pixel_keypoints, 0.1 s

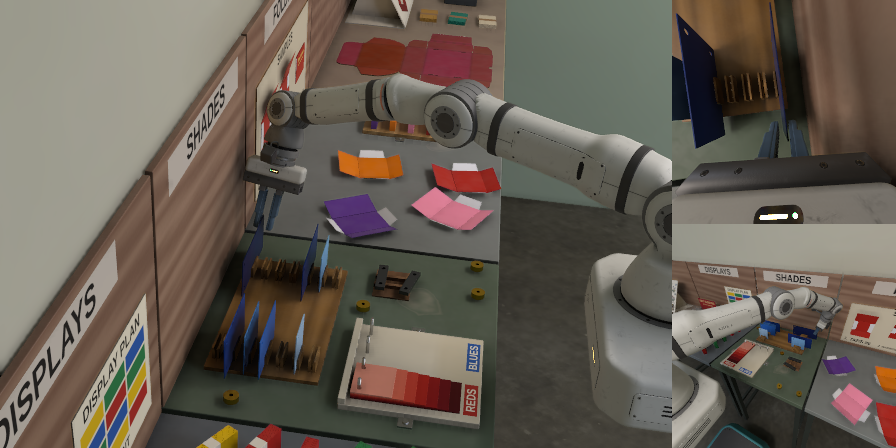R -140 -3 1941, -24 95 20, -96 -26 8, 14. Base. Camera 1067, 5 -86 -51

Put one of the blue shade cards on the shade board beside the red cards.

R444411501435501501425498501 B500500500
